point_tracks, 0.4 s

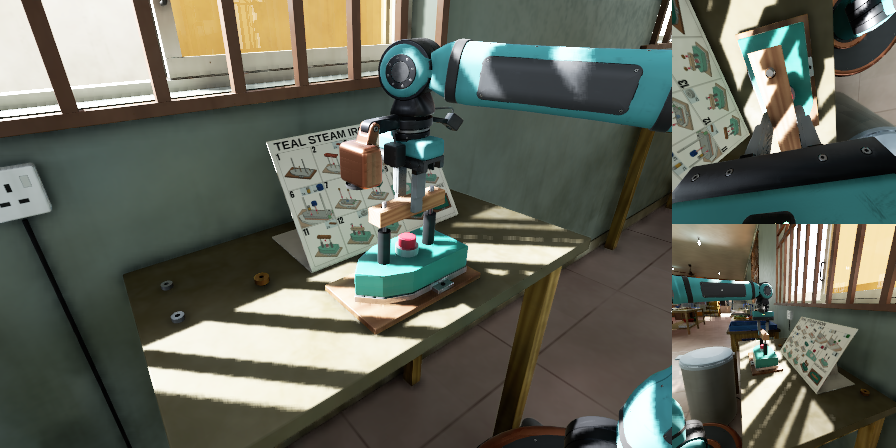R 131 -40 672, 6 89 45, 56 34 -75, 31. Camera 448, -5 -89 -44
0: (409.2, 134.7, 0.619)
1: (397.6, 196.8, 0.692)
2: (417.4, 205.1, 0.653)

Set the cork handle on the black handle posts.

0: (410.3, 145.4, 0.627)
1: (399.0, 206.2, 0.697)
2: (416.0, 213.9, 0.664)
